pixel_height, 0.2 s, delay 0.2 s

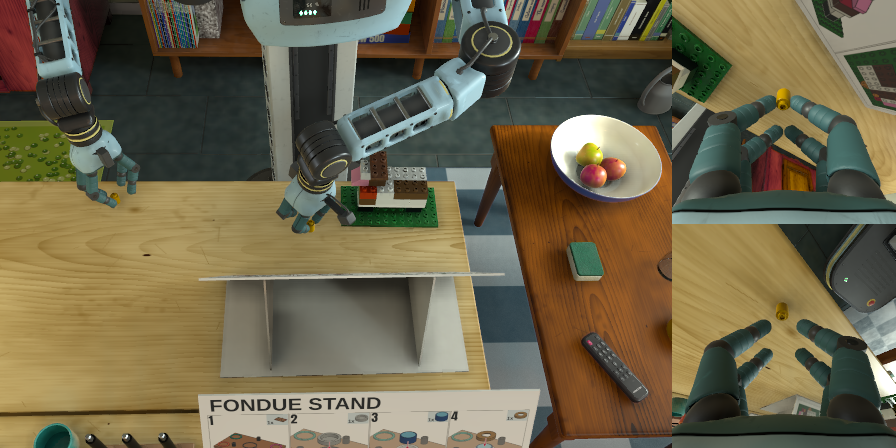R -387 950 711, 15 98 -14, 69 0 73, 25, tips 19 -21 131, 19 21 131, -19 21 131, -19 -21 131. L -27 916 636, -15 98 14, -69 0 -73, 12, tips 19 13 130, 19 -15 131, -19 -9 129, -19 8 129. Base. Camera 1001, 3 83 56, 100 -4 0

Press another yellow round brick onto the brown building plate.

R115189051500500500501t500500500i500500500m500500500r500500500 L342156166501501500488t500497499i500507498m500500500r500500500
